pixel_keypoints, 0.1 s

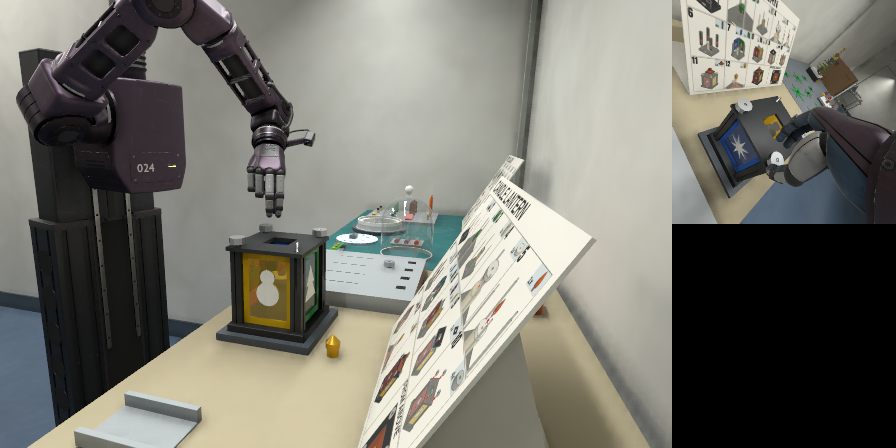R -109 -26 753, -5 99 14, 12 15 -98, 31, tips 13 17 104, 20 61 105, 5 61 105, -9 34 55, -18 33 49. Base. Camera 287, 2 -98 -20

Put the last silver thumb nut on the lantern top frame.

R460371521456469517460474527t500500500m500500500r500500500l500500501 B500500500
